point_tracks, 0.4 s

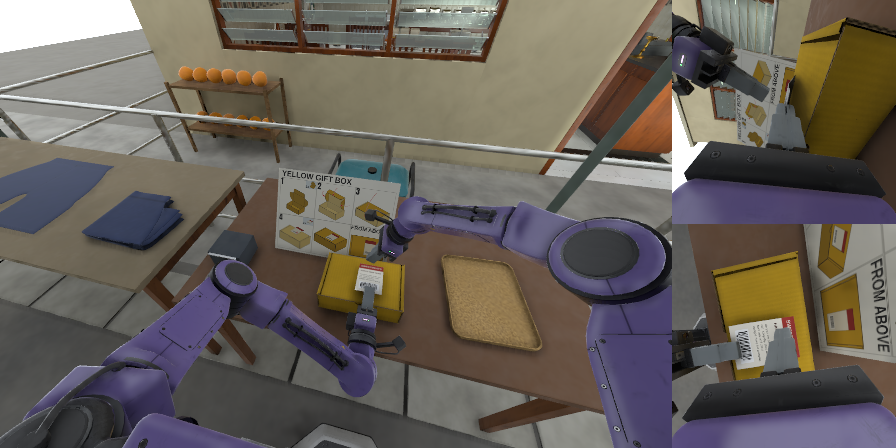R 108 101 726, -41 58 70, 21 -69 69, 0. L 94 193 690, 22 -66 72, -1 74 67, 0. Base. Camera 727, 0 -71 -71
0: (394.7, 234.9, 0.641)
1: (370.8, 259.4, 0.719)
2: (371.6, 254.2, 0.733)
10: (362.4, 332.7, 0.603)
11: (367.9, 293.1, 0.697)
12: (368.6, 289.2, 0.683)
base: (0.000, 0.000, 0.000)

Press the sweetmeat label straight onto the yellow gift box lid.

0: (392.9, 241.1, 0.660)
1: (369.8, 264.4, 0.737)
2: (370.6, 259.1, 0.751)
10: (362.8, 331.1, 0.597)
11: (367.4, 296.0, 0.701)
12: (368.3, 291.2, 0.690)
